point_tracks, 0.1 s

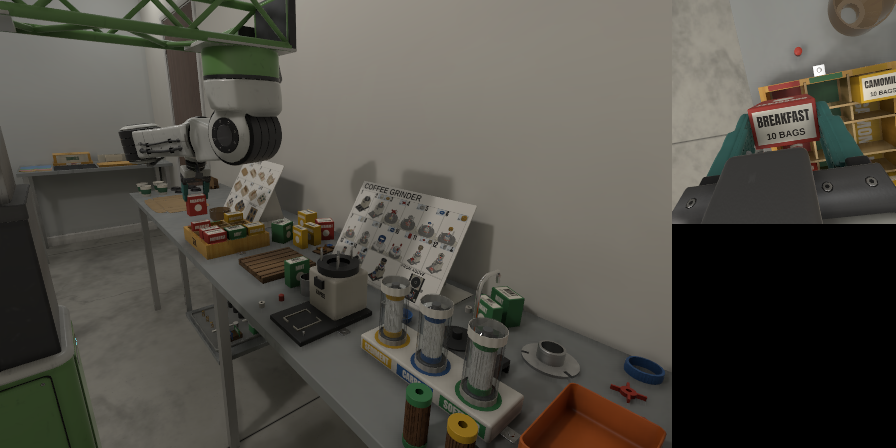R -534 -107 1352, -22 81 54, 80 -17 58, 65. Base. Camera 483, 1 -95 -30
0: (194.7, 166.7, 1.286)
1: (182.8, 196.4, 1.327)
2: (205.8, 193.6, 1.376)
base: (0.000, 0.000, 0.000)

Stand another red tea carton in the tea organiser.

0: (194.1, 168.1, 1.294)
1: (182.6, 197.4, 1.336)
2: (204.6, 194.6, 1.384)
